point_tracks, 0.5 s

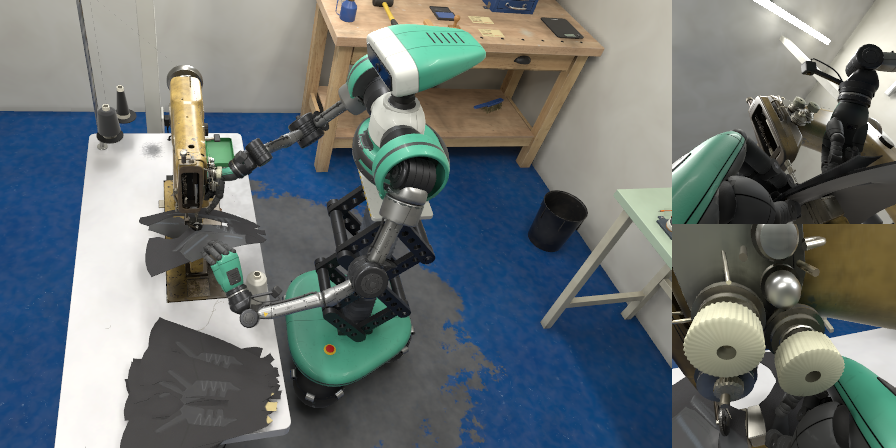R -374 -45 1588, -29 95 7, -95 -30 8, 5, tips 15 31 124, 16 60 125, 6 43 74, -10 40 66, -21 39 60. L -328 60 1534, -62 -51 59, -7 79 61, 0, tips 15 -37 126, 22 -52 126, 3 -50 126, -12 -47 122, -27 -49 110. Base. Camera 1367, 16 -69 -71
0: (214.2, 166.1, 1.579)
1: (206.5, 208.3, 1.587)
2: (198.2, 205.7, 1.589)
3: (0.015, 0.031, 0.124)
4: (0.016, 0.060, 0.125)
5: (0.006, 0.043, 0.074)
6: (-0.010, 0.040, 0.066)
7: (-0.021, 0.039, 0.060)
10: (237.5, 269.8, 1.463)
11: (214.9, 247.8, 1.540)
12: (214.4, 242.2, 1.528)
13: (0.015, -0.037, 0.126)
14: (0.022, -0.052, 0.126)
15: (0.003, -0.050, 0.126)
16: (-0.012, -0.047, 0.122)
17: (-0.027, -0.049, 0.110)
base: (0.000, 0.000, 0.000)

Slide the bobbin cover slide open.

0: (210.3, 169.0, 1.571)
1: (203.4, 211.5, 1.580)
2: (194.6, 208.9, 1.581)
3: (0.015, 0.032, 0.124)
4: (0.016, 0.062, 0.126)
6: (-0.009, 0.040, 0.067)
10: (237.5, 269.7, 1.464)
11: (214.9, 247.7, 1.541)
12: (214.4, 242.1, 1.528)
13: (0.017, -0.057, 0.118)
14: (0.019, -0.039, 0.121)
15: (0.004, -0.044, 0.123)
16: (-0.012, -0.048, 0.122)
